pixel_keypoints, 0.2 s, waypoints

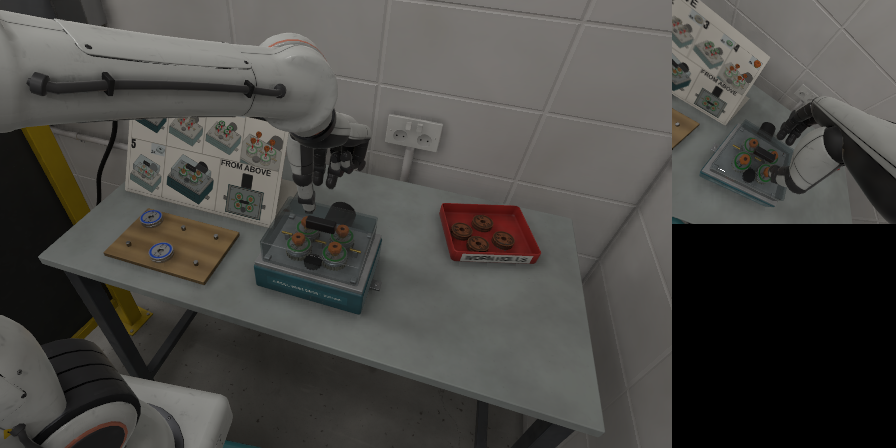R -33 -60 722, -3 72 69, 32 -65 69, 52, tips 21 30 176, 34 103 178, 9 104 178, -14 59 87, -31 56 78. Base. Camera 699, 4 -73 -68

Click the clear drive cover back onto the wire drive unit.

R478345456465468440488416475t500482500i500518500m500518500r500499503l501499506 B500500500
